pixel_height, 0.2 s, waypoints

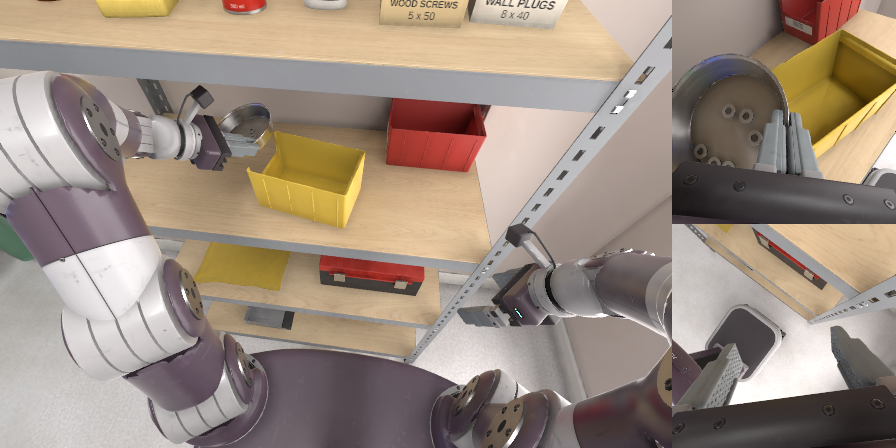R 265 520 219, -25 92 31, 78 0 63, 94. L -181 430 515, 62 56 55, 48 27 -83, 6. Camera 610, 0 81 59, 100 0 0

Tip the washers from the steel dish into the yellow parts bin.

R485297090500500500500 L268143199496500485494
